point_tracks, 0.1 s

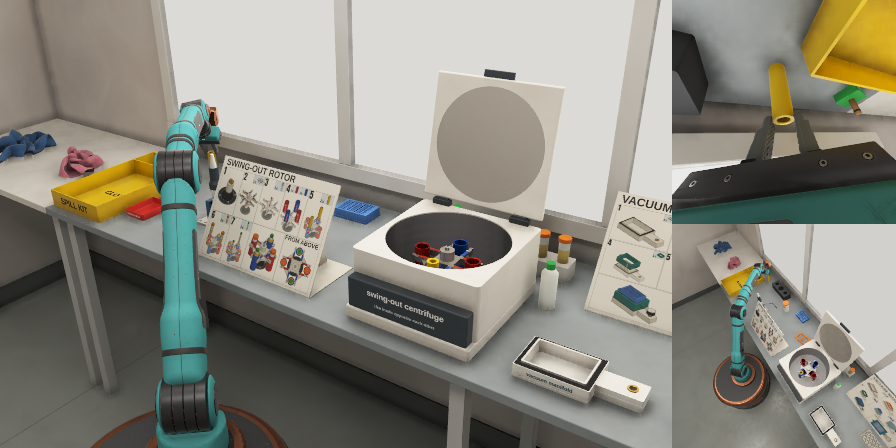R -458 -269 2523, 9 47 88, -99 -2 11, 28. Base. Camera 1773, -3 -90 -44
0: (201.5, 130.3, 2.418)
1: (216.4, 149.7, 2.521)
2: (203.7, 149.6, 2.526)
base: (0.000, 0.000, 0.000)

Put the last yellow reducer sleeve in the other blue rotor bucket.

0: (201.3, 128.7, 2.416)
1: (214.9, 148.1, 2.519)
2: (204.9, 148.1, 2.523)
